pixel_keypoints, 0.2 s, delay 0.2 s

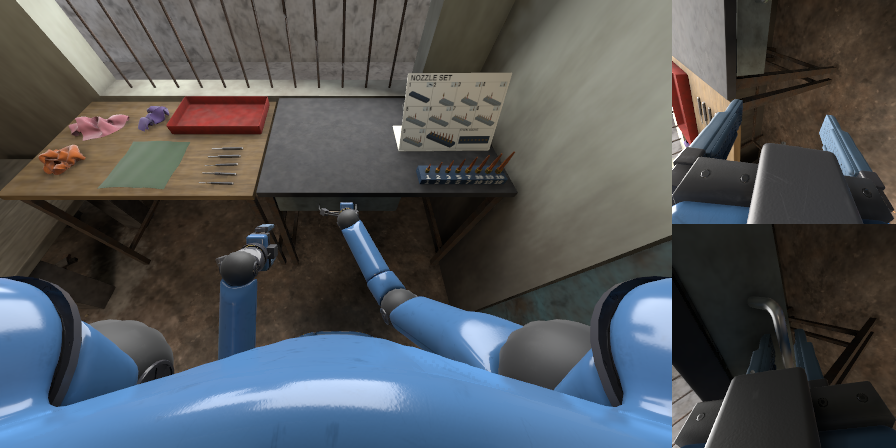R 40 -56 972, -1 -21 98, 1 98 21, 26. L -209 59 706, 0 -17 99, 0 99 17, 94. Base. Head 0 58. Camera 1547, 0 -53 -85

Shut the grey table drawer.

R511489461508473465508489466 L420543500 B500500500
